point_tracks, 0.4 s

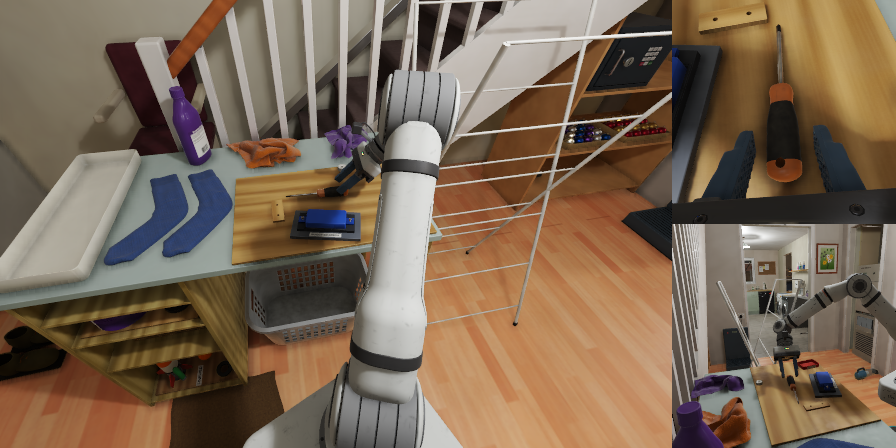R 13 -115 855, -70 56 45, -10 -69 71, 45. Camera 567, 0 -71 -70
0: (371.5, 154.6, 0.801)
1: (341.0, 189.6, 0.831)
2: (338.5, 175.8, 0.878)

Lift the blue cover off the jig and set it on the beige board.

0: (374.1, 147.0, 0.725)
1: (338.9, 187.3, 0.747)
2: (336.9, 166.1, 0.813)
